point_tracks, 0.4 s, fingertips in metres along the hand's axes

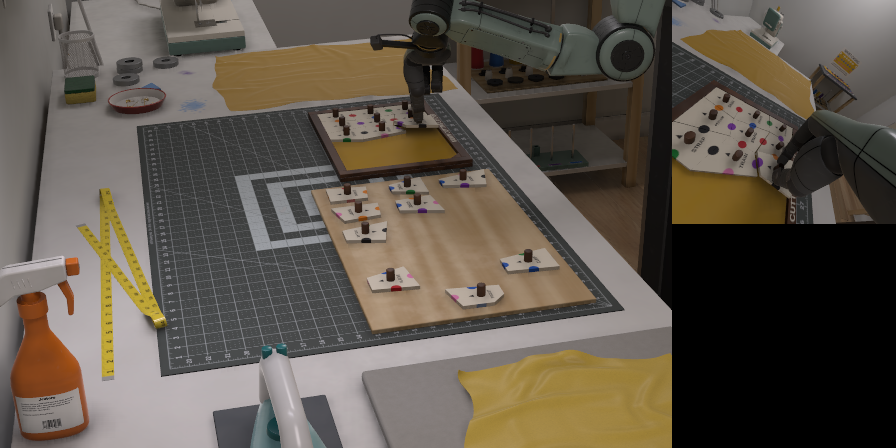R 158 -216 2151, 4 90 44, 2 -44 90, 0, tips 20 44 148, 22 70 150, 8 54 76, -14 52 67. Base. Camera 795, -5 -90 -44
0: (416.7, 50.0, 2.099)
1: (417.7, 112.2, 2.142)
2: (417.2, 108.6, 2.160)
3 thumb: (0.020, 0.044, 0.148)
4 index: (0.022, 0.070, 0.150)
5 middle: (0.008, 0.054, 0.076)
6 ring: (-0.014, 0.052, 0.067)
base: (0.000, 0.000, 0.000)

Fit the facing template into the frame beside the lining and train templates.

0: (417.1, 54.0, 2.102)
1: (418.2, 116.1, 2.145)
2: (417.6, 112.4, 2.163)
3 thumb: (0.023, 0.054, 0.145)
4 index: (0.023, 0.061, 0.147)
